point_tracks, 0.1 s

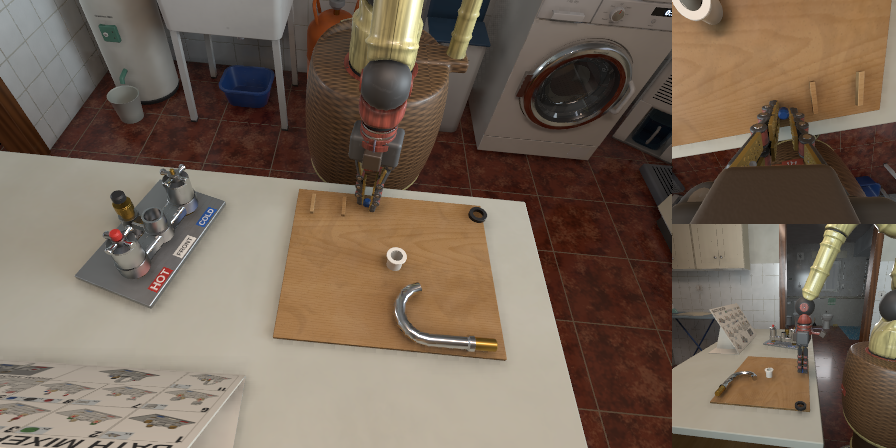R 67 -56 867, -4 59 80, -97 -22 11, 15. Camera 686, 5 -60 -80
0: (373.3, 155.0, 0.771)
1: (374.8, 198.1, 0.865)
2: (358.7, 194.7, 0.869)

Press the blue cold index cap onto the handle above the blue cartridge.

0: (373.6, 152.8, 0.765)
1: (373.2, 195.9, 0.860)
2: (360.8, 193.3, 0.863)
